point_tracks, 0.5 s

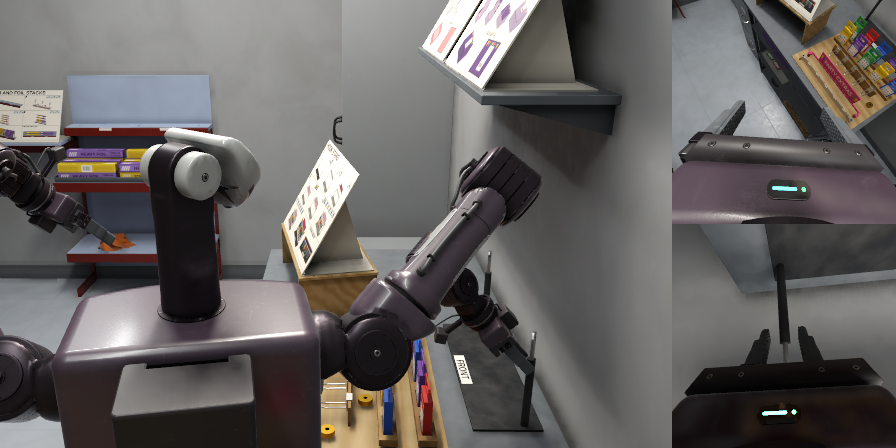R 361 263 1264, 67 70 24, 2 -34 94, 40. L -483 16 1284, 42 49 76, 80 19 -56, 110. Base. Camera 827, 0 -94 -33
0: (483.7, 318.0, 1.235)
1: (526.5, 367.8, 1.235)
2: (518.6, 351.3, 1.292)
10: (41.8, 199.2, 1.192)
11: (108.5, 237.9, 1.248)
12: (69.1, 224.6, 1.321)
base: (0.000, 0.000, 0.000)

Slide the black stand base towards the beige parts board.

0: (492.6, 327.8, 1.241)
1: (535.1, 377.3, 1.242)
2: (526.9, 360.4, 1.298)
10: (42.2, 199.1, 1.193)
11: (108.9, 237.8, 1.248)
12: (69.5, 224.5, 1.321)
